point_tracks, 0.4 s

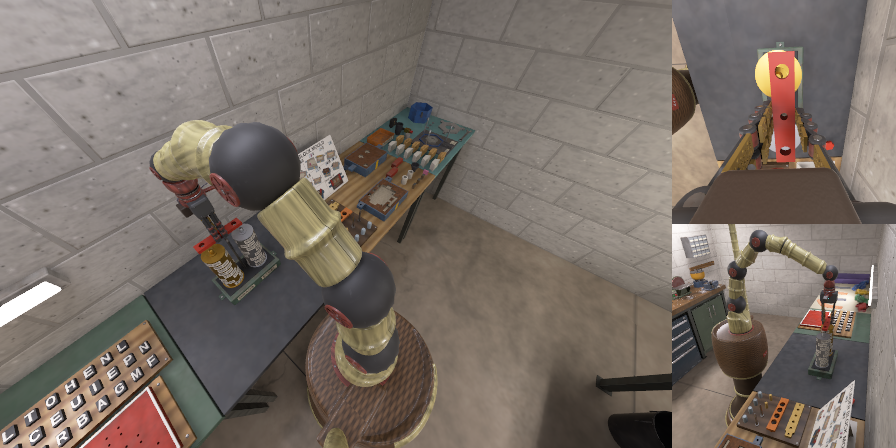R -412 28 774, 0 62 78, -76 -51 40, 31. Base. Camera 961, 0 -62 -79
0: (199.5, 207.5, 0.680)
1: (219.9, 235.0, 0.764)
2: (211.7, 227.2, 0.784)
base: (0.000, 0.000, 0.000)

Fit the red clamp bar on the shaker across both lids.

0: (204.4, 207.8, 0.685)
1: (223.2, 233.9, 0.772)
2: (217.2, 228.3, 0.787)
